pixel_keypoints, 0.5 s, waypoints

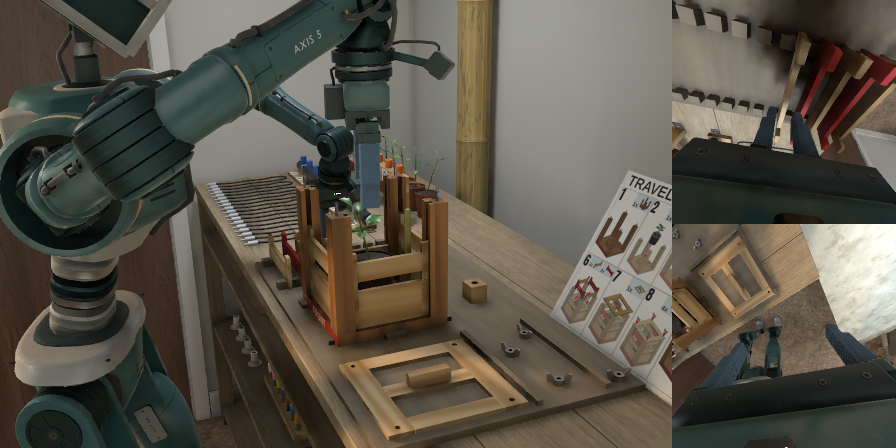R 36 -49 865, 4 94 33, 3 33 -94, 110. L -10 13 1603, -4 83 55, -95 14 -29, 22. Base. Camera 638, -4 -94 -33

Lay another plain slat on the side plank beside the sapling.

R527281500 L497458506 B500500500
